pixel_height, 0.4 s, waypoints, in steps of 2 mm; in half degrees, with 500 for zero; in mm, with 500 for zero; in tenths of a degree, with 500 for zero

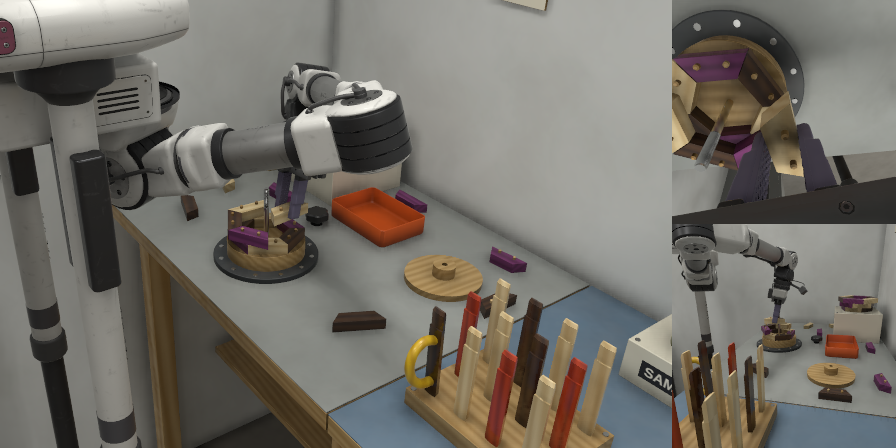R -58 598 1172, -14 98 -15, 71 0 -70, 25. Base. Camera 1587, 2 47 88, 100 -5 0

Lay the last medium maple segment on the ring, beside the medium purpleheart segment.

R286220483500518499475
